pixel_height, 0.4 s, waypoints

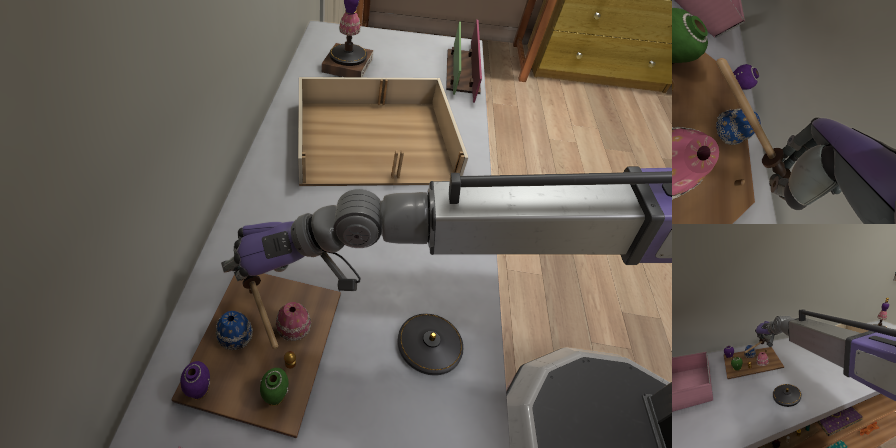R -126 640 463, -42 83 36, -87 -25 -44, 13, tips 15 33 122, 23 59 122, 6 62 123, -8 28 64, -17 31 57. Camera 730, 3 75 67, 100 -4 0

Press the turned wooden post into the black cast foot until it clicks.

R293270093454523492487t499510497i499498500m499493497r500500499l501501502
